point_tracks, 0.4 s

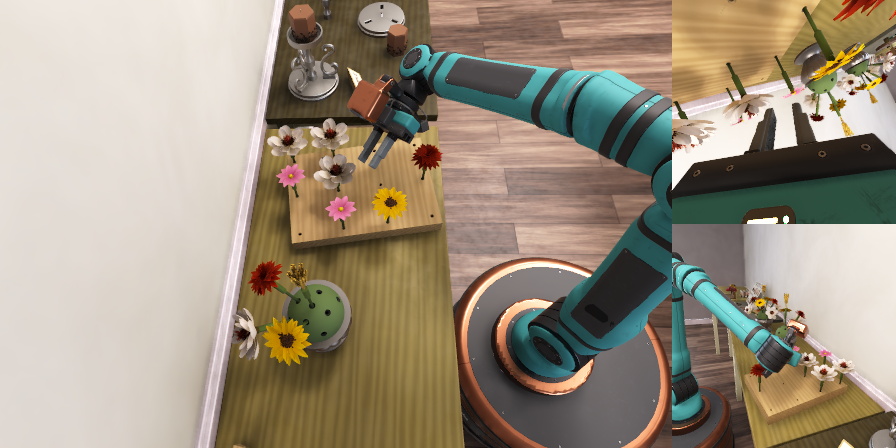R 74 -144 872, -52 84 13, 64 49 -59, 24. Base. Camera 888, -9 -44 -89
0: (397.1, 111.5, 0.857)
1: (361.4, 155.0, 0.885)
2: (375.0, 162.6, 0.859)
base: (0.000, 0.000, 0.000)

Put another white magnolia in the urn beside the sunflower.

0: (393.8, 109.7, 0.954)
1: (356.5, 143.8, 0.981)
2: (368.1, 152.8, 0.959)
